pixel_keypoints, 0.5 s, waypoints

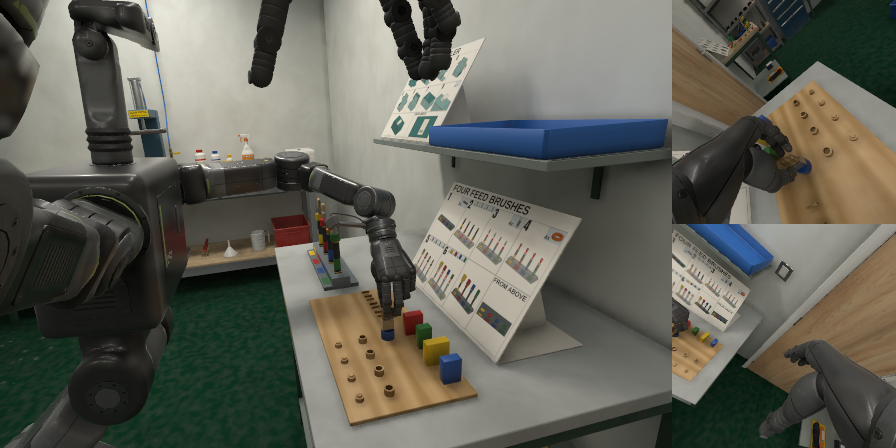R 6 -113 264, 7 96 28, 98 -12 18, 96, tips 15 -12 123, 21 106 124, 4 106 125, -13 107 122, -28 104 102. L 105 171 762, 7 96 28, -22 -26 94, 21, tips 15 -29 125, 24 -64 125, 7 -65 126, -10 -40 66, -22 -39 60. Base. Camera 462, -7 -96 -28

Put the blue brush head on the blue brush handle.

R496072500426265498582255502 L549563513548639499552646525t500490500i500508500m500510500r500500499l501500499 B500500500
